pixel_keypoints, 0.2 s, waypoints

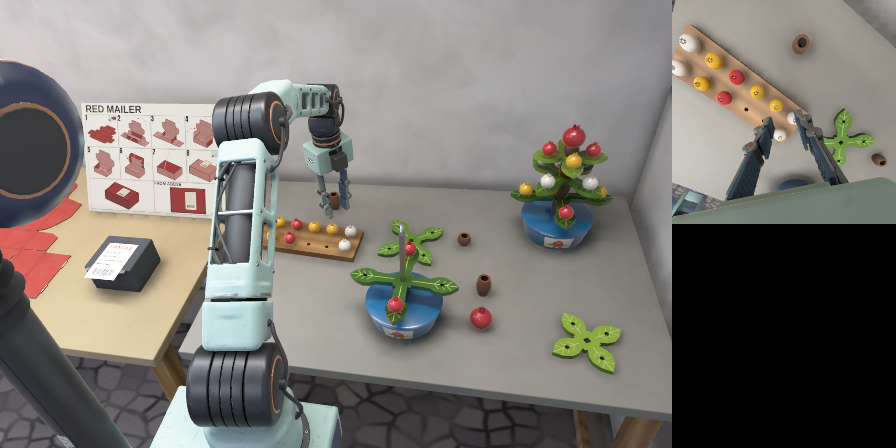R 1 -46 1270, 11 75 65, 81 -45 38, 37. Base. Camera 890, -10 -76 -64

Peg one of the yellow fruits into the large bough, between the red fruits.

R487418511484485510503471510 B500500500
